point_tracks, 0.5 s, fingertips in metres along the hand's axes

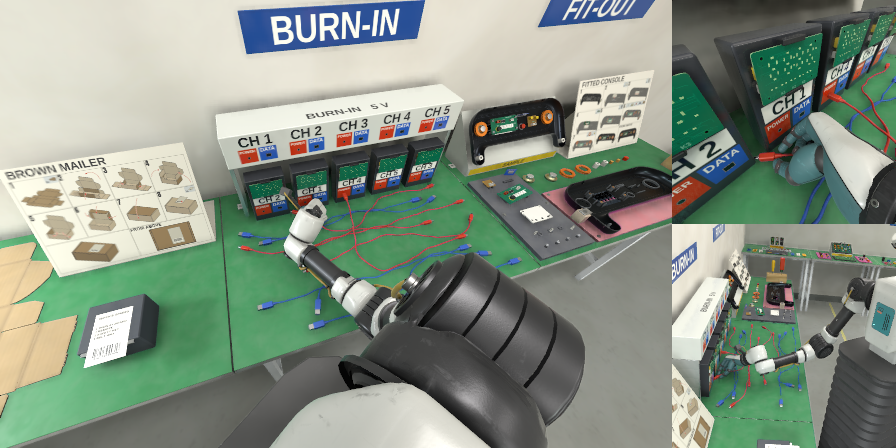R -115 -35 912, -51 18 84, 64 -57 51, 3, tips 15 34 124, 16 60 125, 6 43 74, -10 40 66, -22 39 59. Base. Head -49 49. Camera 688, 2 -65 -76
0: (317.1, 204.2, 0.811)
1: (298.9, 214.5, 0.907)
2: (303.6, 210.7, 0.918)
3 thumb: (0.015, 0.034, 0.124)
4 index: (0.016, 0.060, 0.125)
5 middle: (0.006, 0.043, 0.074)
6 ring: (-0.010, 0.040, 0.066)
7 little: (-0.022, 0.039, 0.059)
base: (0.000, 0.000, 0.000)
head: (-0.851, 0.848)

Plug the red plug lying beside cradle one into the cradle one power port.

0: (317.2, 204.3, 0.812)
1: (299.2, 214.4, 0.908)
2: (303.4, 211.1, 0.918)
3 thumb: (0.014, 0.040, 0.124)
4 index: (0.016, 0.053, 0.125)
5 middle: (0.006, 0.043, 0.075)
7 little: (-0.021, 0.039, 0.060)
